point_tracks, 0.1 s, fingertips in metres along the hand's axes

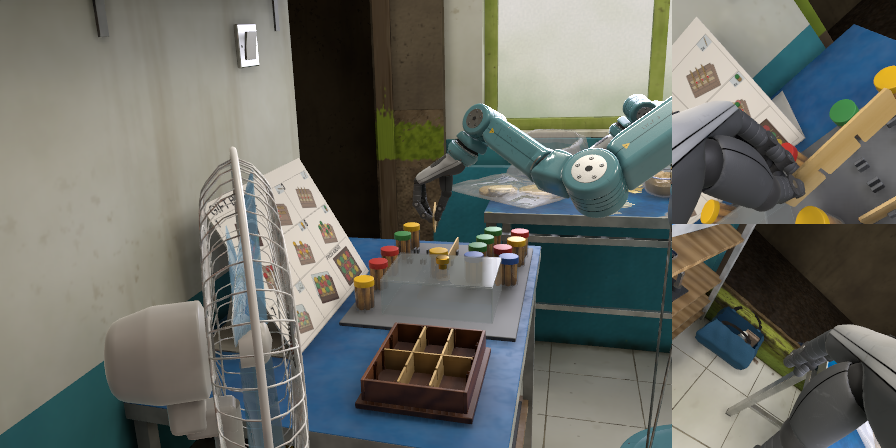R 706 -104 1760, 11 96 25, -90 -1 43, 96, tips 15 -12 123, 21 106 124, 4 106 125. L 211 -20 1399, 5 96 28, 97 2 -24, 0, tips 16 -41 124, 21 -55 125, 4 -54 125. Base. Camera 1300, -6 -96 -28
0: (595.2, 140.6, 1.730)
1: (619.1, 184.3, 1.735)
2: (573.0, 185.1, 1.785)
3 thumb: (0.015, -0.012, 0.123)
4 index: (0.021, 0.106, 0.124)
5 middle: (0.004, 0.106, 0.125)
10: (432.6, 158.8, 1.366)
11: (437.8, 213.9, 1.396)
12: (428.4, 213.8, 1.401)
13 thumb: (0.016, -0.041, 0.124)
14 index: (0.021, -0.055, 0.125)
15 middle: (0.004, -0.054, 0.125)
base: (0.000, 0.000, 0.000)

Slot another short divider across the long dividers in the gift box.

10: (433.1, 154.3, 1.311)
11: (438.8, 211.7, 1.342)
12: (429.1, 212.1, 1.343)
13 thumb: (0.016, -0.056, 0.119)
14 index: (0.020, -0.046, 0.122)
15 middle: (0.005, -0.049, 0.123)
